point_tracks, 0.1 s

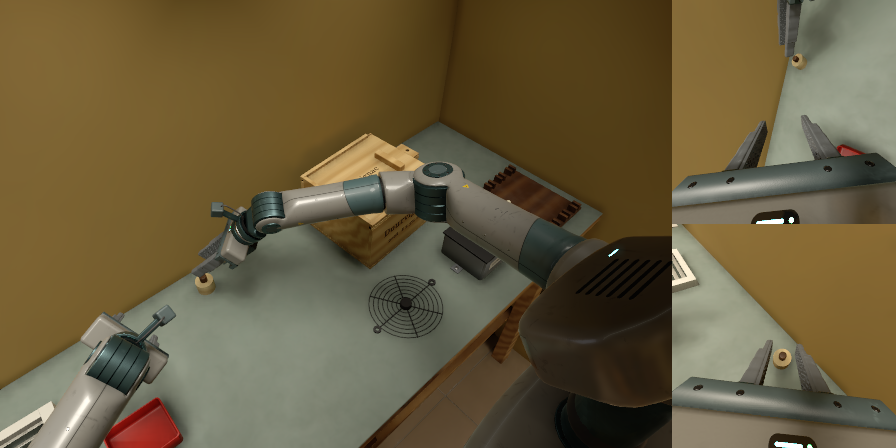R -311 90 1128, -69 44 58, 10 -73 67, 42. L -381 203 920, -30 2 95, 76 61 23, 63. Base. Camera 989, -2 -68 -73
0: (230.2, 240.1, 1.059)
1: (197.2, 272.4, 1.107)
2: (204.8, 251.3, 1.149)
10: (126.9, 344.1, 0.805)
11: (152.4, 342.2, 0.929)
12: (114.9, 317.5, 0.910)
base: (0.000, 0.000, 0.000)

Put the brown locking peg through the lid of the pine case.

0: (231.3, 239.5, 1.060)
1: (198.2, 271.8, 1.109)
2: (205.8, 250.7, 1.151)
10: (126.9, 344.1, 0.806)
11: (152.4, 342.2, 0.930)
12: (114.9, 317.5, 0.911)
